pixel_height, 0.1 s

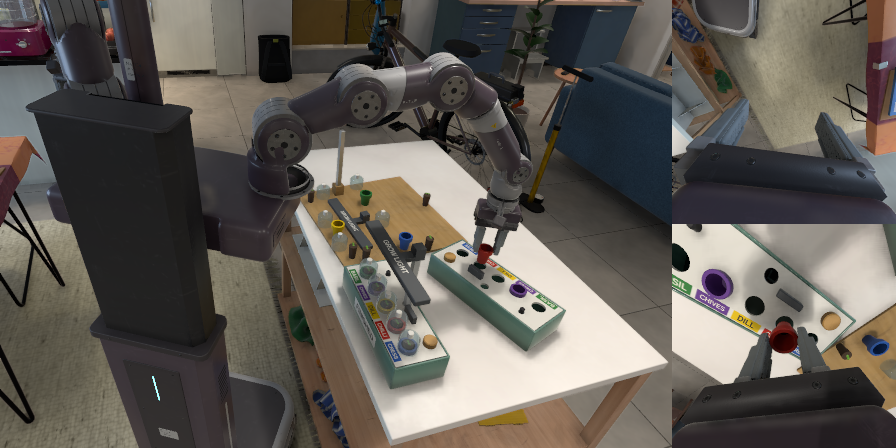R 414 678 880, -1 100 0, -99 -1 16, 38. L -655 508 1198, 0 100 0, -98 0 22, 94. Base. Camera 803, 4 58 81, 100 -6 0

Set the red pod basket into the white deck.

R484250112500499499498 L084105295500500500500 B500500500
